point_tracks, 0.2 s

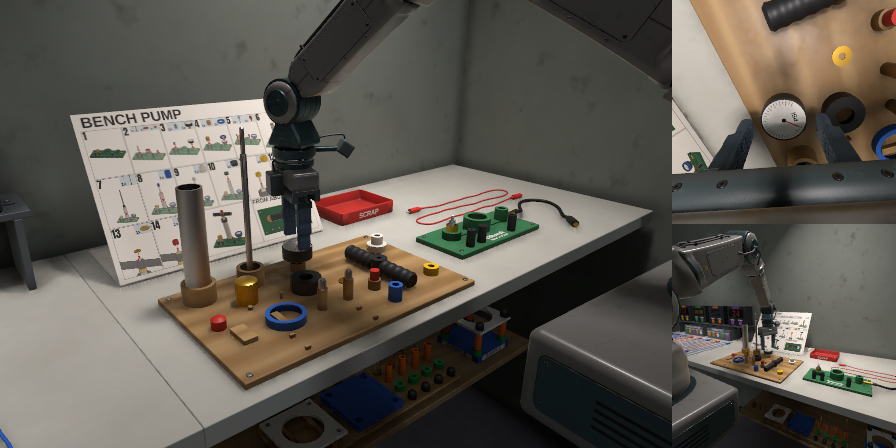R -67 19 885, 0 94 35, 39 32 -87, 65. Base. Camera 386, 0 -94 -34
0: (293.4, 164.8, 0.844)
1: (287.9, 225.9, 0.922)
2: (304.0, 242.8, 0.849)
base: (0.000, 0.000, 0.000)

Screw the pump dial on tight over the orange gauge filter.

0: (294.0, 173.4, 0.850)
1: (287.9, 233.8, 0.927)
2: (304.4, 251.0, 0.854)
